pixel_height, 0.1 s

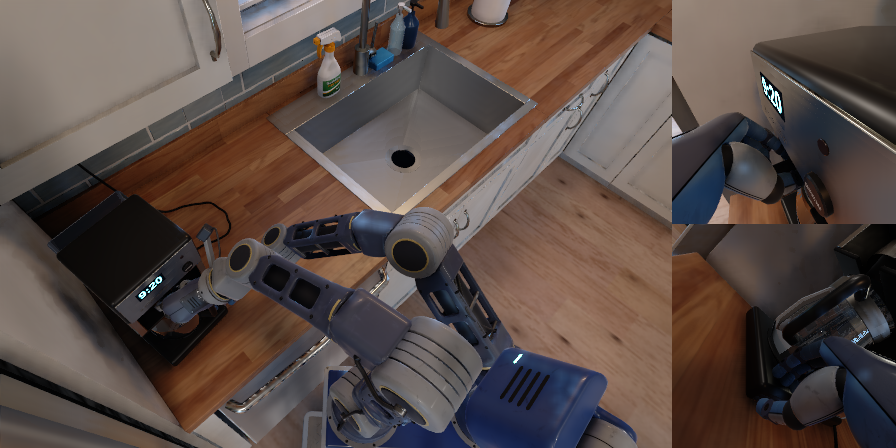R -239 974 397, -32 94 -14, -85 -35 -40, 26, tips 13 20 104, 18 59 105, 3 60 106, -10 59 102. L -288 762 323, -54 73 41, 63 3 78, 6, tips 11 -26 103, 13 -52 105, 5 -38 53, -9 -36 47. Camera 1009, 2 84 54, 100 -3 0

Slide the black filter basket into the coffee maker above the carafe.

R223304027500500498503t500500500i500500500m499506503r500500500 L168294246500500500505t500505500i500496500m500500500r500501500
